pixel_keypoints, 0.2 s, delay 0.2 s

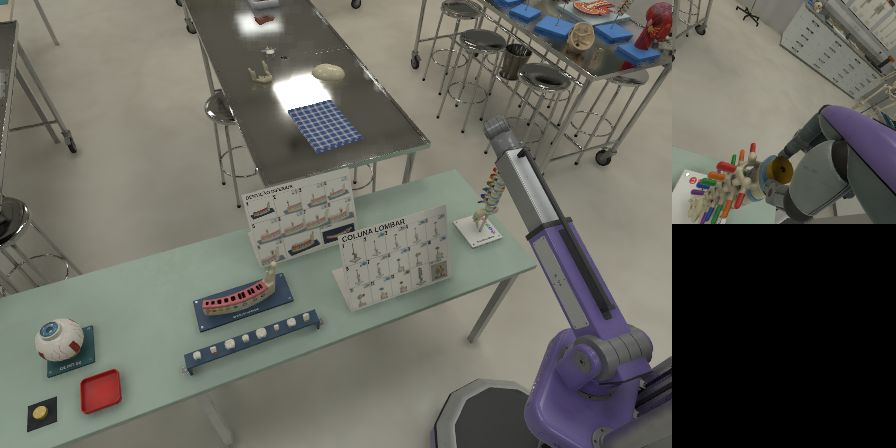R 611 -193 1534, -3 64 77, 99 -6 9, 8, tips 16 27 122, 16 67 123, 7 33 70, -8 28 65, -17 31 57. Base. Camera 1390, 3 -65 -76

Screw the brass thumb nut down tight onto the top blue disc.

R681379500665422495672415504t500496500i500501500m500500500r500500500l500500500 B500500500
